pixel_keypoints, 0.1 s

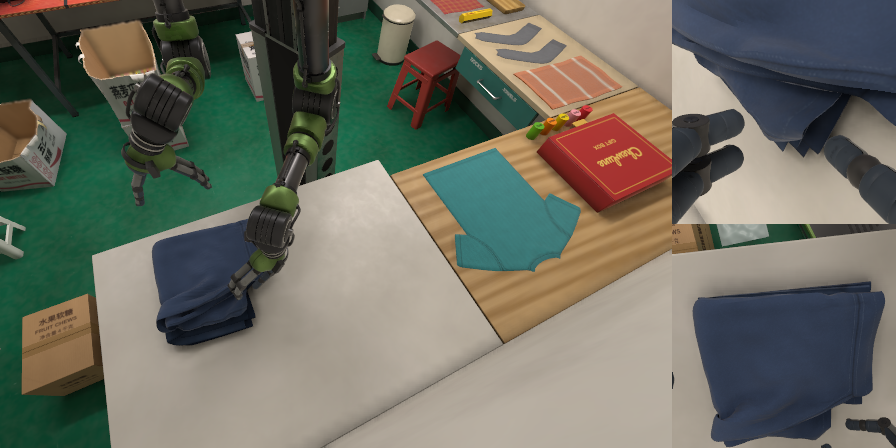R -377 -78 728, -5 49 87, 91 -34 24, 126, tips 0 -75 146, 12 74 147, -12 74 147. L -221 159 786, -56 72 42, 51 -10 85, 47, tips 0 33 146, 12 -31 147, -12 -31 146. Base. Camera 865, 5 -50 -87

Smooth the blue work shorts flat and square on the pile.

R314396500t500500500i500500500m500500500 L438549517423591513400597507t500501500i500499500m500499500 B500500500
